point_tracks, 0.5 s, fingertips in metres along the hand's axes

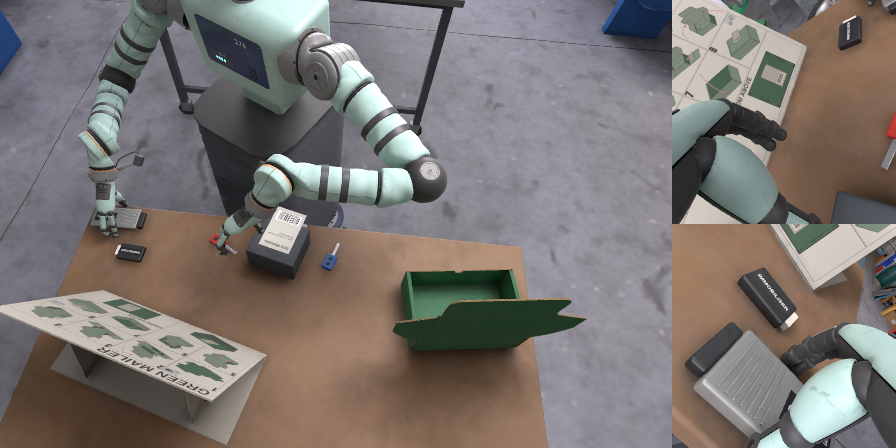R -553 -14 1159, -5 51 86, -6 85 -52, 77, tips 13 -5 105, 18 84 106, 4 84 105. L -208 34 1005, -4 51 86, 85 -43 30, 78, tips 13 6 104, 18 -85 105, 3 -85 105. Base. Camera 1023, 4 -51 -86
0: (99.6, 190.5, 1.056)
1: (123.9, 201.7, 1.184)
2: (112.1, 234.0, 1.134)
3 thumb: (0.013, -0.005, 0.105)
4 index: (0.018, 0.084, 0.106)
5 middle: (0.004, 0.084, 0.105)
10: (232.5, 209.0, 0.902)
11: (260.8, 228.6, 1.019)
12: (220.4, 248.1, 0.990)
13 thumb: (0.013, 0.006, 0.104)
14 index: (0.018, -0.085, 0.105)
15 middle: (0.003, -0.085, 0.105)
base: (0.000, 0.000, 0.000)

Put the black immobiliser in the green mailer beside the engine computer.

0: (98.7, 190.3, 1.056)
1: (122.1, 204.0, 1.180)
2: (112.2, 231.2, 1.137)
3 thumb: (0.013, 0.005, 0.105)
4 index: (0.018, 0.074, 0.106)
5 middle: (0.004, 0.073, 0.105)
